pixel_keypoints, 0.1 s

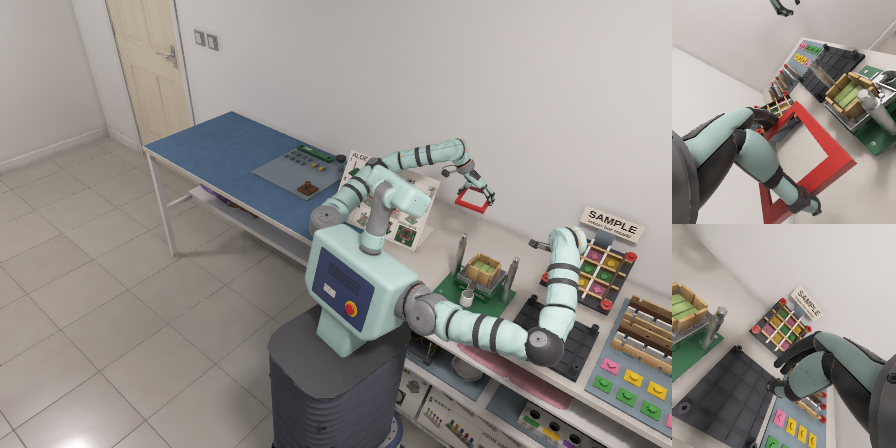R 647 140 1375, -3 80 60, 69 -42 59, 17, tips 13 24 105, 20 54 105, 5 54 105. L 502 -91 1695, 8 73 68, -84 -33 44, 81, tips 12 20 98, 19 -98 98, 4 -98 101. Base. Camera 1240, 3 -79 -61

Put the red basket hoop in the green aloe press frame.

R731522500714575498722564502t500500500 L650436482632470483659483482t499495502i499505503m500506501 B500500500
